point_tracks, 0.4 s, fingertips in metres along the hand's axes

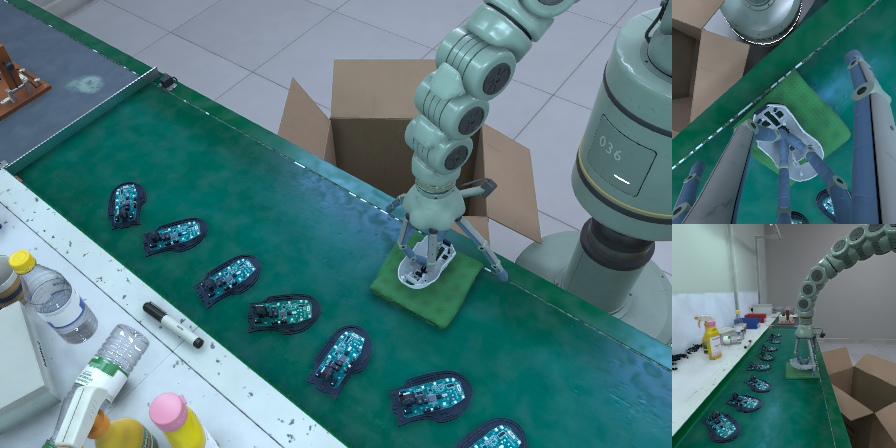R 168 63 1044, 9 62 78, -66 62 -42, 0, tips 0 -3 191, 123 -40 178, 5 6 192, -5 6 192, -123 -40 178. Camera 1657, -8 -62 -78
0: (432.0, 215.8, 0.951)
1: (432.3, 254.6, 1.048)
2: (425.7, 261.8, 1.040)
3 thumb: (0.000, -0.003, 0.191)
4 index: (0.123, -0.040, 0.178)
5 middle: (0.005, 0.006, 0.192)
6 ring: (-0.005, 0.006, 0.192)
7 little: (-0.123, -0.040, 0.178)

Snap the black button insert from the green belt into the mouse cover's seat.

0: (432.2, 215.8, 0.949)
1: (435.5, 251.4, 1.051)
2: (422.9, 265.2, 1.035)
3 thumb: (0.000, -0.015, 0.191)
4 index: (0.139, -0.045, 0.166)
5 middle: (0.009, 0.013, 0.191)
6 ring: (-0.009, 0.013, 0.191)
7 little: (-0.138, -0.045, 0.166)
